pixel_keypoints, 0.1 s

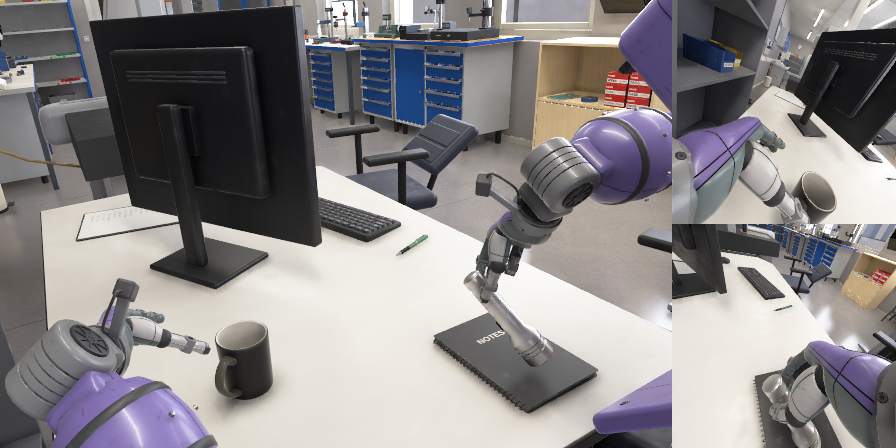R 223 97 783, -25 93 25, 17 -21 96, 23, tips 16 26 124, 24 64 125, 7 65 125, -10 43 56. L -214 146 696, 56 25 79, 77 20 -61, 92, tips 15 8 124, 21 -97 127, 4 -101 125, -12 -101 122. Camera 545, -7 -92 -38

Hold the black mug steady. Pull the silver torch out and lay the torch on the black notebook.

R662503521648620532648610513t504527491i497487496m499487495r500500500 L255649500365684498315642502t500499500i500496499m500500500r500500500
